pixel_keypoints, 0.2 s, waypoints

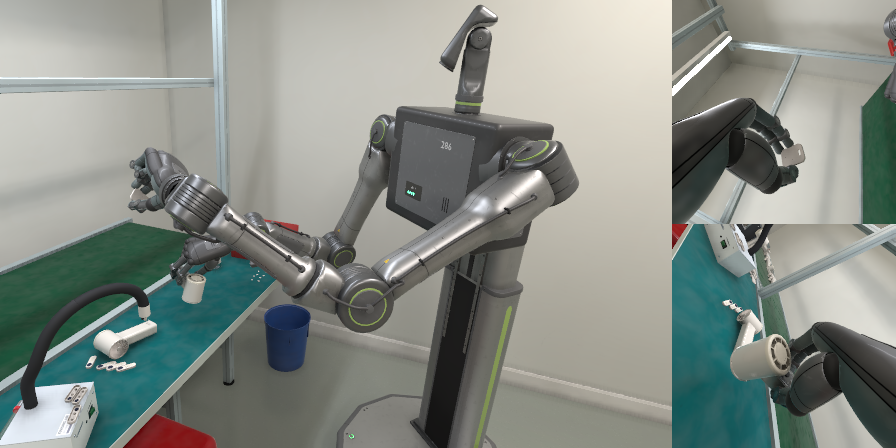R -436 158 1216, -62 66 43, -64 -10 -76, 23, tips 18 35 148, 28 75 149, 8 76 148, -12 50 67, -26 49 61. L -391 -60 834, -86 26 45, -4 83 -56, 26, tips 18 -31 148, 28 -74 149, 7 -74 149, -12 -51 69, -26 -49 62. Camera 731, 7 -94 -35

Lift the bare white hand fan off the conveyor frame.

R373536487351571475343571481t503534487i498483494m499483492r500500500l500500500 L341416503302462513306444503t501494499i499505499m500501500r500500500l500500500
